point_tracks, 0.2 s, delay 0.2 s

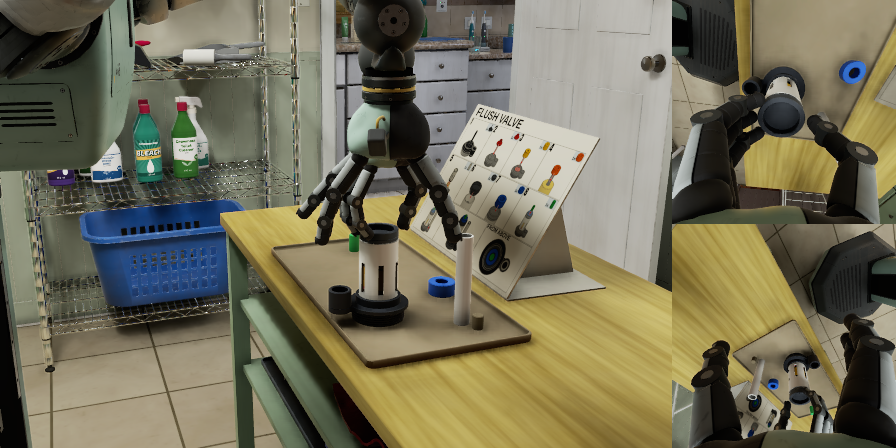R 60 4 885, 1 96 29, -99 -2 13, 126, tips 0 -75 145, 23 74 146, 0 74 147, -23 103 129. L 65 -3 1103, -2 96 28, 92 -10 38, 58, tips 0 37 144, 23 -30 146, 0 -39 147, -23 -31 146. Base. Camera 469, -1 -96 -29
0: (387.7, 123.5, 0.851)
1: (450.8, 228.0, 0.876)
2: (324.7, 225.1, 0.894)
3: (0.000, -0.075, 0.145)
4: (0.023, 0.074, 0.146)
5: (0.000, 0.074, 0.147)
6: (-0.023, 0.103, 0.129)
10: (382.7, 138.9, 1.070)
11: (403.8, 218.5, 1.118)
12: (355.5, 223.7, 1.089)
13: (0.000, 0.037, 0.144)
14: (0.023, -0.030, 0.146)
15: (0.000, -0.039, 0.147)
16: (-0.023, -0.031, 0.146)
base: (0.000, 0.000, 0.000)

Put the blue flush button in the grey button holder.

0: (387.3, 123.5, 0.851)
1: (450.6, 227.9, 0.876)
2: (324.5, 225.0, 0.894)
3: (0.000, -0.076, 0.145)
10: (419.7, 118.4, 1.110)
11: (443.4, 195.5, 1.162)
12: (389.0, 201.2, 1.127)
13: (0.000, 0.045, 0.145)
14: (0.023, -0.044, 0.146)
15: (0.000, -0.046, 0.147)
16: (-0.023, -0.044, 0.147)
